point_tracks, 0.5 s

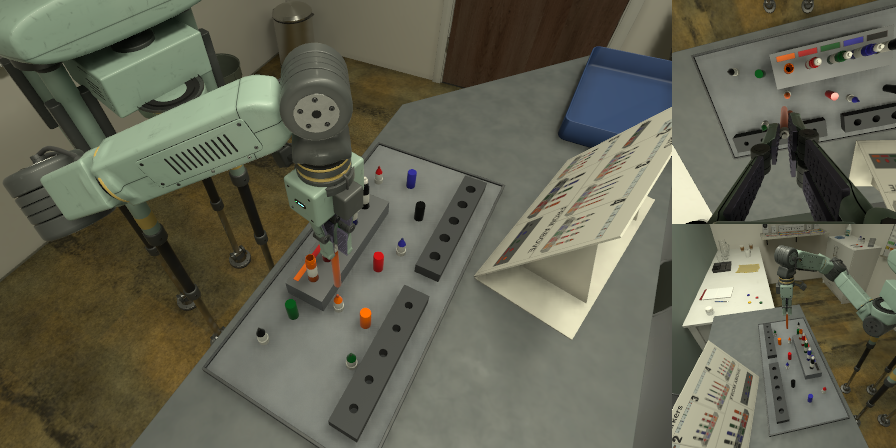R -5 28 588, 6 63 78, 69 -59 43, 9. Base. Camera 707, -5 -62 -78
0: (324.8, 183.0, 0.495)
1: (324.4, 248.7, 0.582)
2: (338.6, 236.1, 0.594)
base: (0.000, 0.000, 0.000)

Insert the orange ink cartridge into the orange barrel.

0: (289.0, 151.8, 0.528)
1: (295.3, 215.9, 0.618)
2: (305.0, 208.1, 0.627)
